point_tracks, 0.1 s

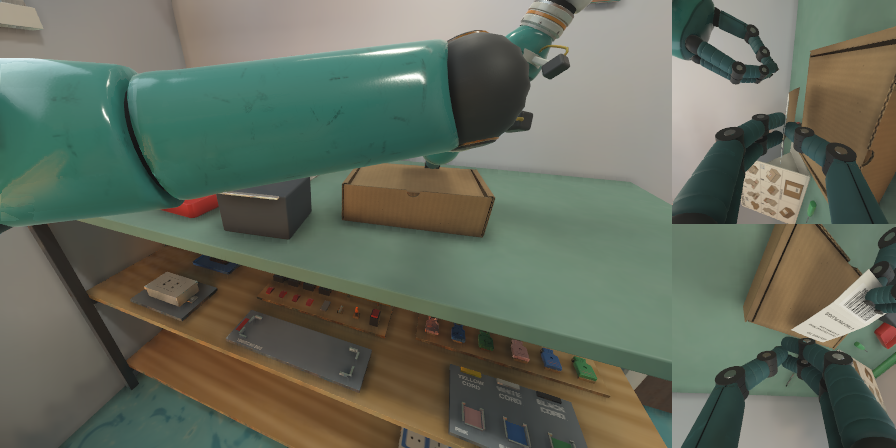R 242 -177 480, -37 72 59, -90 -13 -41, 0, tips 0 -4 145, 12 5 146, -12 4 147. L 152 -136 409, 25 -20 95, -8 97 22, 0, tips 0 8 146, 12 -6 147, -12 -8 146. Base. Head -7 28. Camera 221, 0 -88 -47
0: (521.8, 51.6, 0.409)
1: (473.4, 126.2, 0.484)
2: (465.7, 123.0, 0.475)
3: (0.000, -0.004, 0.145)
4: (0.012, 0.005, 0.146)
5: (-0.012, 0.004, 0.147)
10: (444.2, 121.7, 0.295)
11: (432.7, 141.4, 0.411)
12: (434.7, 127.8, 0.406)
13: (0.000, 0.008, 0.146)
14: (0.012, -0.006, 0.147)
15: (-0.012, -0.008, 0.146)
base: (0.000, 0.000, 0.000)
head: (-0.118, 0.488)

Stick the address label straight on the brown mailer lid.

0: (507.7, 60.2, 0.415)
1: (462.1, 132.6, 0.490)
2: (454.1, 129.5, 0.481)
3: (0.000, -0.002, 0.144)
4: (0.012, 0.003, 0.146)
5: (-0.012, 0.002, 0.145)
10: (442.1, 124.3, 0.299)
11: (430.5, 148.6, 0.416)
12: (432.4, 135.4, 0.413)
13: (0.000, 0.006, 0.145)
14: (0.012, -0.005, 0.146)
15: (-0.012, -0.007, 0.147)
